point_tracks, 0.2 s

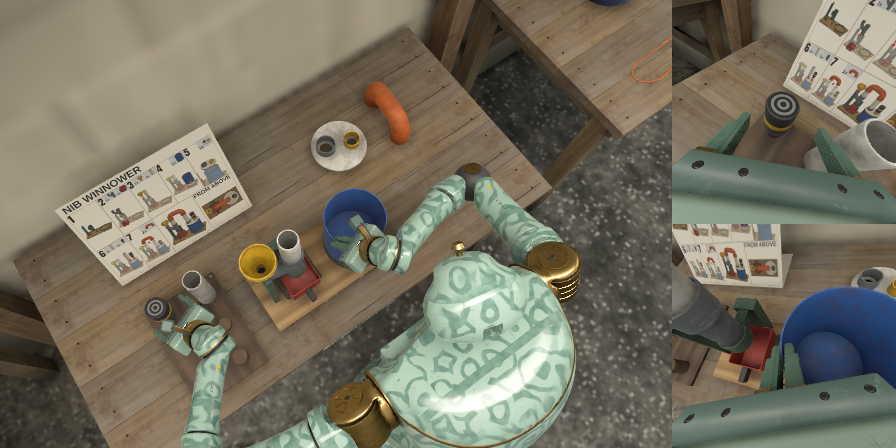R 5 46 1380, -60 -10 80, 53 -79 30, 5. L -407 226 1369, -68 -21 71, 53 -80 27, 90. Base. Camera 1495, 0 -33 -94
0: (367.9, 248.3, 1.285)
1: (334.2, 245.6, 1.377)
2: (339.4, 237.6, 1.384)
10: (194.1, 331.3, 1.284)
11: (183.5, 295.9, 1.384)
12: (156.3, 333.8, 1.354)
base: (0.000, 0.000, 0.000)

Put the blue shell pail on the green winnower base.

0: (367.4, 250.2, 1.292)
1: (334.4, 246.5, 1.385)
2: (338.8, 240.0, 1.391)
10: (194.1, 331.4, 1.284)
11: (183.5, 295.9, 1.384)
12: (156.3, 333.8, 1.354)
